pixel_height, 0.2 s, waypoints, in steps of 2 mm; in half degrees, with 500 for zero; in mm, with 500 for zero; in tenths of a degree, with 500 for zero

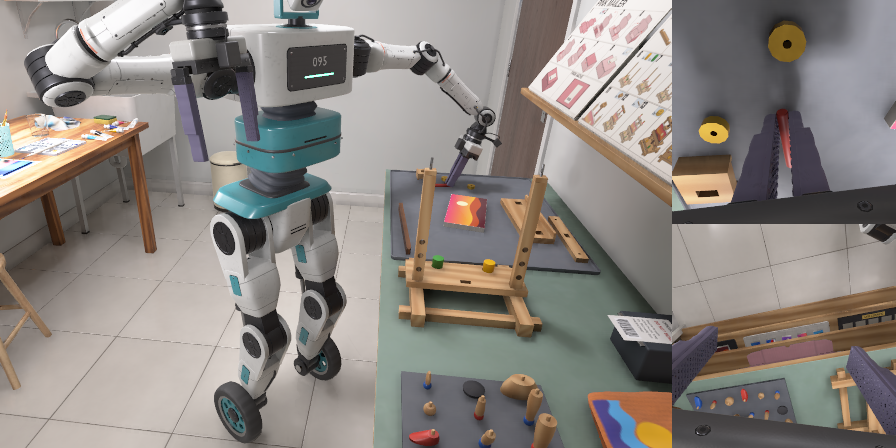R -176 230 772, 12 99 -7, 45 0 89, 128. L 438 605 1616, -34 94 -1, 5 0 -100, 11. Base. Camera 1379, 1 44 90, 100 -3 0

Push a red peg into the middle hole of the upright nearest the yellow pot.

R227143574 L450176398500500500489 B500500500
